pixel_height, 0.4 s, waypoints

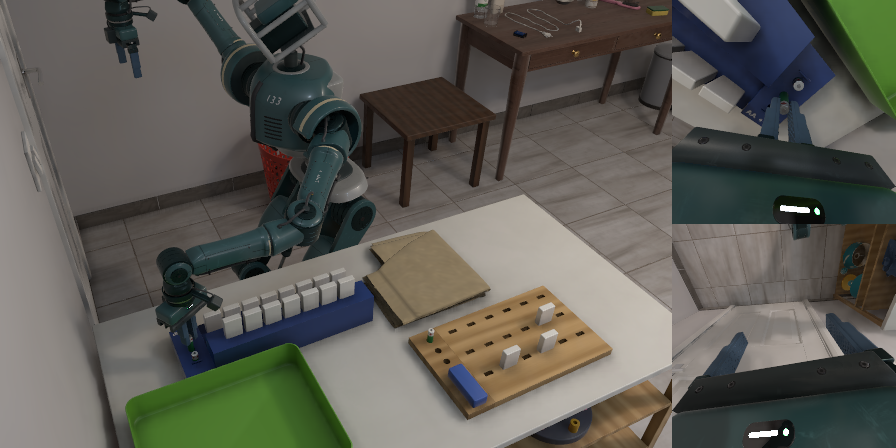R -575 724 1665, 0 100 0, 56 0 -83, 110. L -325 1058 960, 0 100 -1, -55 0 -84, 13. Base. Camera 1141, 0 61 79, 100 0 0

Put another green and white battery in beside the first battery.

R129065417 L190342061501500501487 B500500500
